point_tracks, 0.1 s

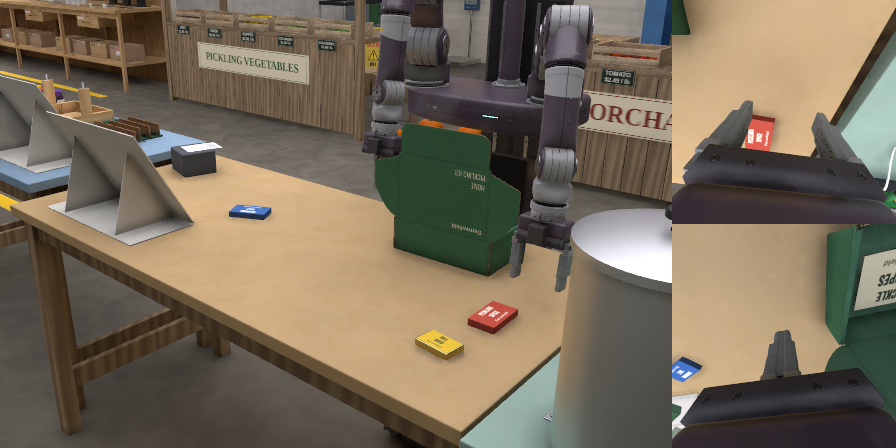R 108 -100 1735, -9 97 22, 75 21 -63, 0. L 395 104 1365, -7 95 29, 76 24 -61, 84. Base. Camera 662, 0 -93 -36
0: (383.5, 134.7, 1.708)
1: (375.4, 182.2, 1.742)
2: (381.7, 183.7, 1.729)
10: (546.3, 217.7, 1.330)
11: (562.1, 284.2, 1.334)
12: (512.6, 269.0, 1.397)
base: (0.000, 0.000, 0.000)

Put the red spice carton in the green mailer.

0: (383.5, 134.8, 1.708)
1: (375.3, 182.3, 1.742)
2: (381.7, 183.8, 1.729)
10: (522.3, 227.5, 1.309)
11: (538.1, 295.4, 1.310)
12: (488.9, 279.7, 1.373)
